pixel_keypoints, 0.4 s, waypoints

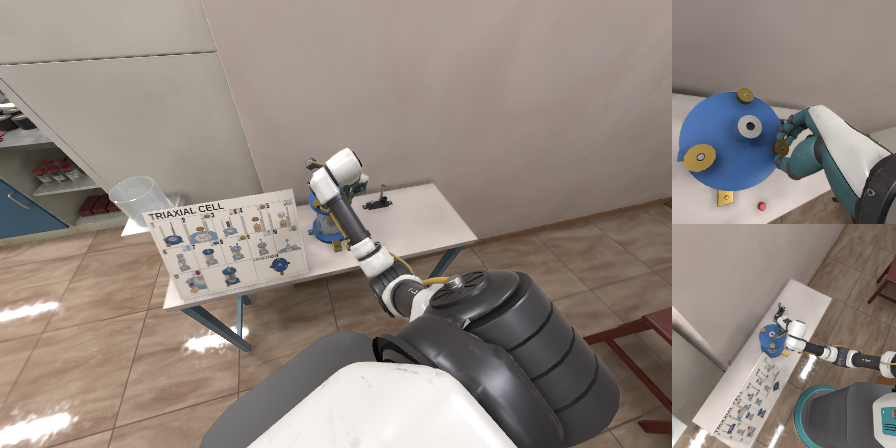R 41 -90 756, -1 64 76, 34 -72 61, 19, tips 11 30 124, 24 64 124, 6 63 124, -10 40 61, -21 39 56. Base. Head -35 50. Camera 714, 0 -64 -77

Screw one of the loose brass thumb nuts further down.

R512414502509465497512451506t501496500i500504500m500503500r500500502l501500500 B500500500
